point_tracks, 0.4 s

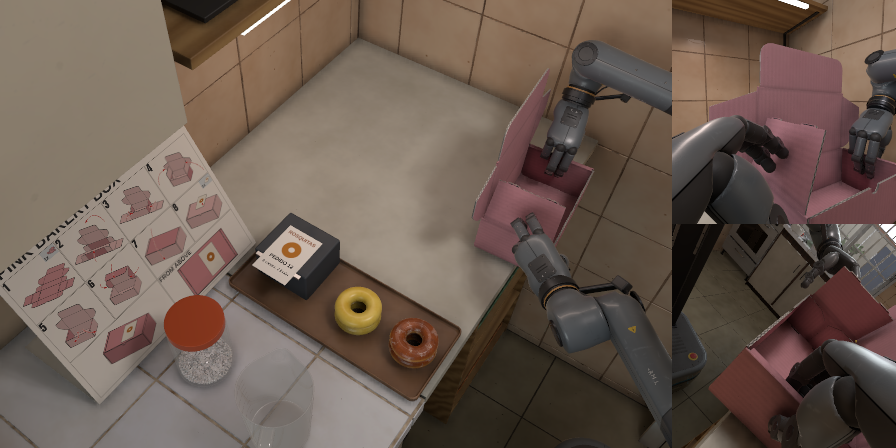R 464 -120 1449, -11 65 75, -41 65 -63, 3, tips 18 39 121, 25 59 124, 6 57 122, -14 43 56. L 375 35 1242, 29 -15 95, 61 79 -6, 77, tips 17 -1 124, 28 -97 124, 6 -92 125, -13 -40 67. Base. Camera 1995, 1 -63 -78
0: (576.7, 122.2, 1.359)
1: (556.6, 162.5, 1.456)
2: (554.3, 169.1, 1.442)
3: (0.018, 0.039, 0.121)
4: (0.025, 0.059, 0.124)
5: (0.006, 0.057, 0.122)
6: (-0.014, 0.043, 0.056)
10: (542.6, 255.4, 1.129)
11: (560.0, 263.7, 1.239)
12: (526.0, 221.4, 1.246)
13: (0.017, -0.001, 0.124)
14: (0.028, -0.097, 0.124)
15: (0.006, -0.092, 0.125)
16: (-0.013, -0.040, 0.067)
base: (0.000, 0.000, 0.000)

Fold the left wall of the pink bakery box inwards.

0: (575.2, 125.8, 1.369)
1: (555.5, 166.2, 1.464)
2: (553.5, 171.9, 1.452)
3: (0.021, 0.062, 0.110)
4: (0.024, 0.044, 0.118)
5: (0.006, 0.048, 0.118)
6: (-0.013, 0.043, 0.056)
10: (543.4, 246.0, 1.144)
11: (549.6, 266.9, 1.259)
12: (526.2, 213.7, 1.263)
13: (0.017, 0.003, 0.124)
14: (0.028, -0.100, 0.124)
15: (0.006, -0.097, 0.125)
